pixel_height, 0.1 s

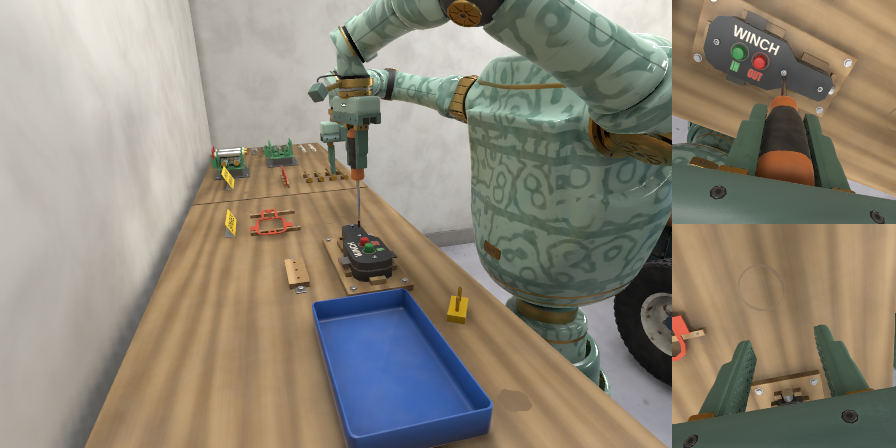R 11 226 1006, 0 100 0, 98 0 22, 50. L 34 157 758, 0 100 0, -40 0 92, 29. Base. Camera 375, -2 35 93, 100 5 0

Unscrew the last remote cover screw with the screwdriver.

R343167149 L356156227500556499471 B500500500
